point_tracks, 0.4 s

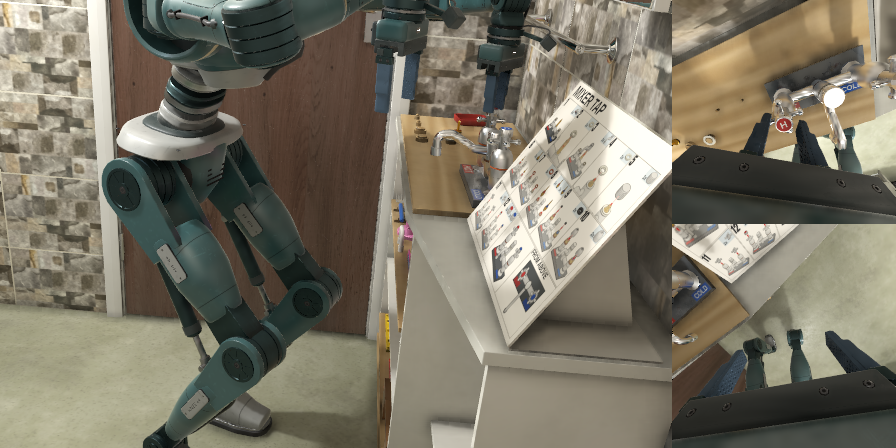R 95 -199 1104, -7 92 38, -41 32 -85, 110. L 317 -239 1403, -7 92 38, -61 27 -75, 36. Base. Camera 1204, 7 -92 -38
0: (403.2, 18.2, 1.058)
1: (408.4, 90.1, 1.160)
2: (380.2, 104.2, 1.049)
10: (502.7, 42.7, 1.357)
11: (487.0, 105.8, 1.382)
12: (499.1, 101.9, 1.424)
base: (0.000, 0.000, 0.000)

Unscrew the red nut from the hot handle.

0: (403.1, 18.1, 1.058)
1: (408.4, 90.1, 1.160)
2: (380.1, 104.2, 1.049)
10: (501.6, 46.2, 1.360)
11: (486.0, 109.1, 1.385)
12: (498.3, 105.2, 1.427)
